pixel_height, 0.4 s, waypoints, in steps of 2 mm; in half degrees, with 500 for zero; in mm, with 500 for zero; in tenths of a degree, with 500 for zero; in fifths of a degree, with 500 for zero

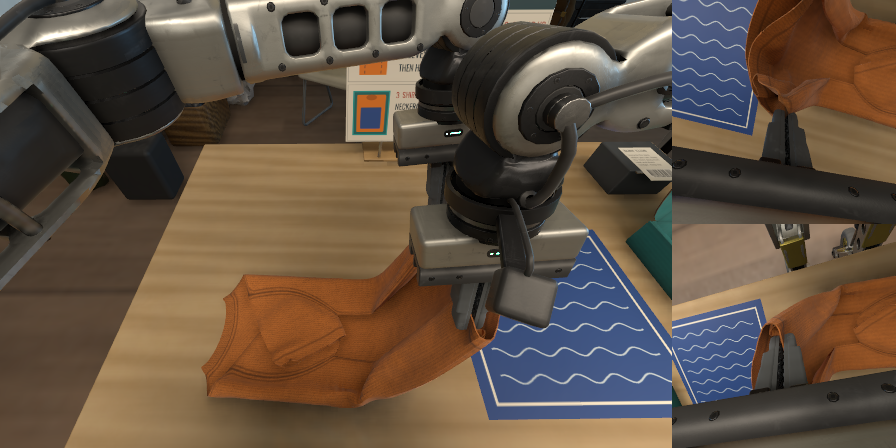R 130 281 120, 13 97 -21, -99 13 0, 3. L 135 282 270, 13 97 -20, -99 13 0, 2. Base. Head 0 50. Camera 1296, 0 77 64, 100 0 0

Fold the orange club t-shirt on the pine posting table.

R418313507501500501497 L401204507501500502499 B500500500 E500501
